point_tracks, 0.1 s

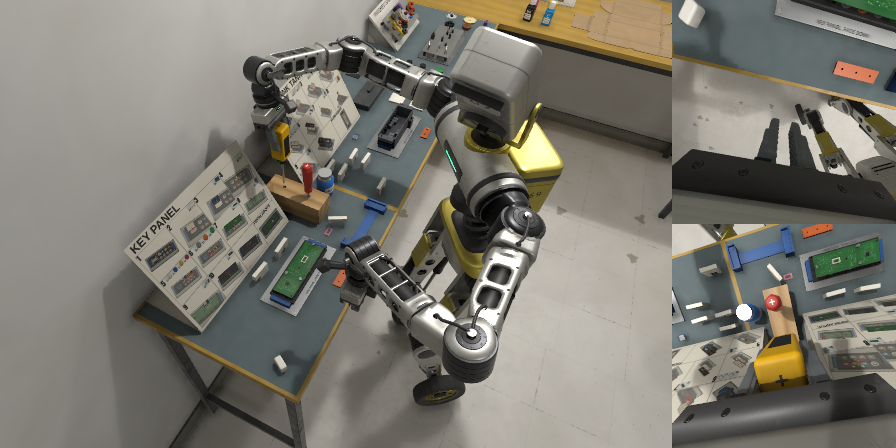R -150 -226 1260, 17 69 71, -46 69 -56, 42. L 52 190 1112, -1 62 78, 44 -70 56, 15. Base. Camera 1960, 2 -62 -78
0: (268.1, 101.9, 1.175)
1: (285.8, 133.6, 1.277)
2: (273.9, 147.0, 1.243)
10: (359.4, 275.1, 1.018)
11: (359.7, 295.9, 1.122)
12: (353.6, 307.4, 1.102)
base: (0.000, 0.000, 0.000)

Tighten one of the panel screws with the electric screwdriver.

0: (268.0, 108.3, 1.145)
1: (285.4, 141.9, 1.243)
2: (274.0, 153.1, 1.215)
10: (359.4, 275.3, 1.018)
11: (359.7, 296.0, 1.121)
12: (353.7, 307.6, 1.102)
